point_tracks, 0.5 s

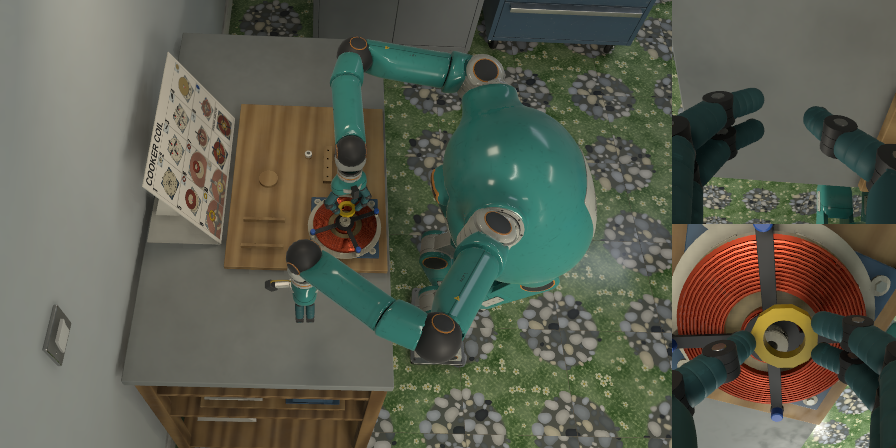R 28 -46 1732, -3 51 86, 92 -32 22, 36, tips 0 -28 145, 12 26 147, -12 26 146. L -71 185 1525, -4 51 86, -4 -86 51, 26, tips 0 22 145, 12 -21 146, -12 -21 146. Base. Camera 1552, 4 -51 -86
0: (347.9, 178.8, 1.630)
1: (335.8, 208.8, 1.726)
2: (355.8, 201.9, 1.739)
3: (0.000, -0.028, 0.145)
4: (0.012, 0.026, 0.147)
5: (-0.012, 0.026, 0.146)
10: (303.5, 281.5, 1.422)
11: (303.6, 295.3, 1.537)
12: (303.9, 313.7, 1.514)
13: (0.000, 0.022, 0.145)
14: (0.012, -0.021, 0.146)
15: (-0.012, -0.021, 0.146)
base: (0.000, 0.000, 0.000)

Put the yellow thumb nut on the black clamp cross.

0: (345.9, 189.0, 1.627)
1: (339.4, 220.9, 1.721)
2: (348.1, 209.6, 1.739)
3: (0.000, -0.015, 0.142)
4: (0.012, 0.017, 0.145)
5: (-0.012, 0.017, 0.144)
10: (303.4, 281.3, 1.421)
11: (303.5, 295.0, 1.536)
12: (303.8, 313.4, 1.513)
